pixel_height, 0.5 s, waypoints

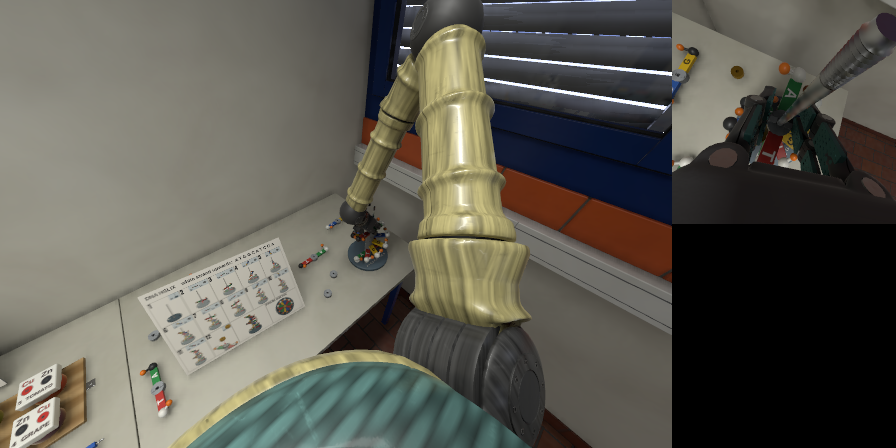R 153 657 687, 43 76 48, 74 1 -67, 33. Base. Head -42 43. Camera 841, 0 68 73, 100 0 0

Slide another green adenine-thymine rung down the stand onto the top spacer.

R371226182500500501513 B500500500 E501500
